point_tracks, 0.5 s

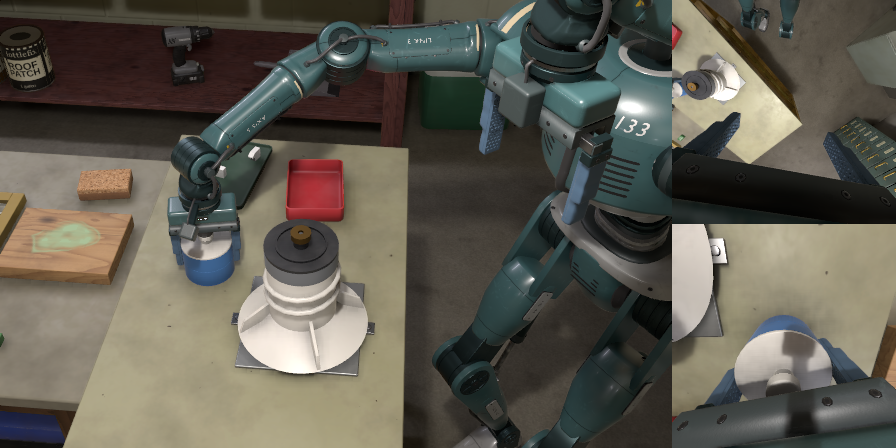R -224 53 1357, -2 73 68, -99 8 -11, 87. L 187 -49 743, -2 73 68, 51 59 -62, 110. Base. Camera 1002, 1 -73 -68
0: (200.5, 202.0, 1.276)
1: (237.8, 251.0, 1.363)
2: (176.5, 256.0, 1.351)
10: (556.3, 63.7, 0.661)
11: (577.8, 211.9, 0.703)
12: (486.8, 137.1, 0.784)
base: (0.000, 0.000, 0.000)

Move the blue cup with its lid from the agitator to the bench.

0: (199.7, 201.7, 1.276)
1: (244.4, 250.0, 1.364)
2: (170.0, 256.6, 1.351)
10: (555.8, 63.8, 0.661)
11: (577.4, 212.0, 0.703)
12: (486.4, 137.2, 0.784)
